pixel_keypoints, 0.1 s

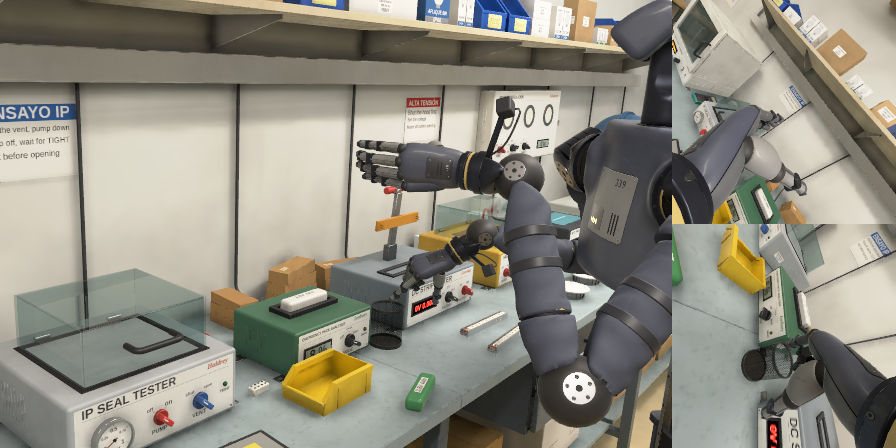R 187 178 1621, -30 80 53, -92 -9 -38, 72, tips 15 -12 123, 16 106 124, 6 44 75, -10 40 66, -21 39 60. L 98 -126 1131, -40 -25 88, 91 -4 40, 96, tips 15 12 123, 21 -106 124, 4 -106 125, -13 -107 122, -28 -104 102. Camera 1568, 5 -97 -23

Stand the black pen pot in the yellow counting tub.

R589547495592607493556601502t500500501i500500500m500500500r500500501l501500499 L595403500
